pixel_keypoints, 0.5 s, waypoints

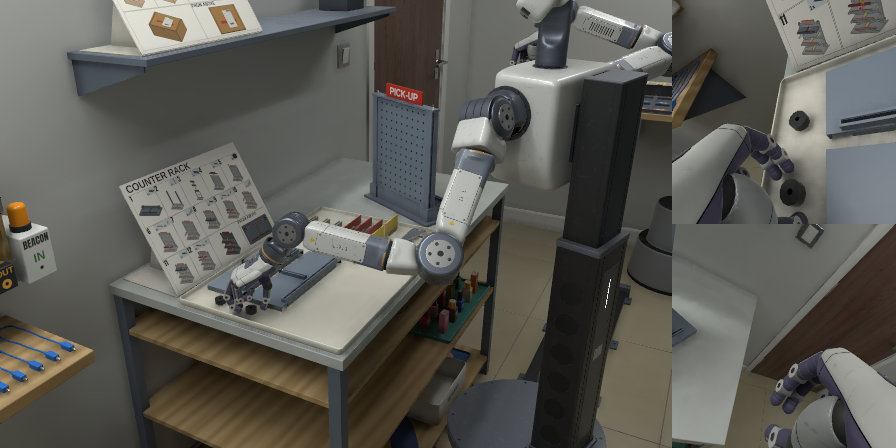R 594 -478 2051, -2 92 39, -67 -30 67, 17, tips 15 31 125, 24 63 125, 6 63 126, -10 40 66, -22 39 59. L -196 187 1488, 2 92 40, 100 -2 -1, 40, tips 15 -19 124, 24 -74 125, 6 -75 125, -10 -40 66, -22 -39 60. Base. Camera 791, -2 -92 -40

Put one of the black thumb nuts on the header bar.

R689217500688276502680274498t500500499i500500500m500500500r500500499l500500500 L411554502427623502404624502t500495500i500505500m500504500r500500500l500500500 B500500500
